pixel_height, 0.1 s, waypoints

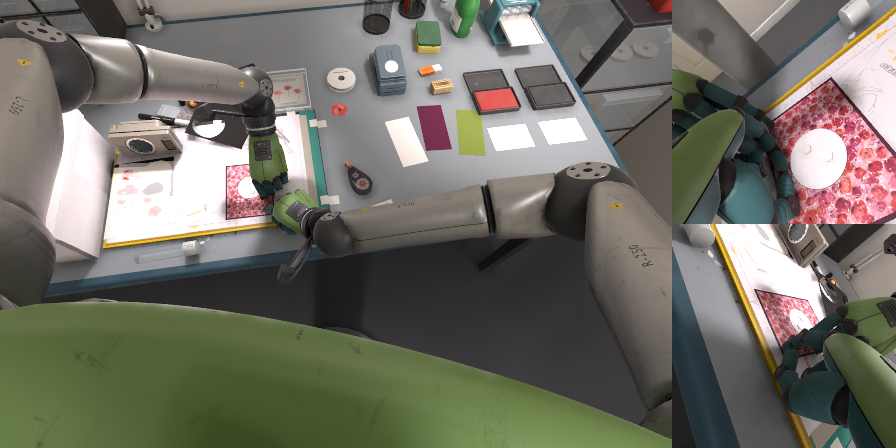R -95 680 293, -4 98 18, -75 -15 65, 0, tips 32 78 94, 29 110 121, 6 40 64, -10 38 59, -22 37 55. L -158 683 389, 0 100 -2, -13 2 99, 0, tips 17 -34 106, 19 -55 108, 6 -44 69, -10 -41 61, -22 -40 55. Camera 681, 0 92 40, 100 0 0

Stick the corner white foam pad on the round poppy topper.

R291224001500499500500t500500500i500500500m500500500r500500500l501500501 L266187000500500501501t500499499i500502500m500500501r500500500l500500500
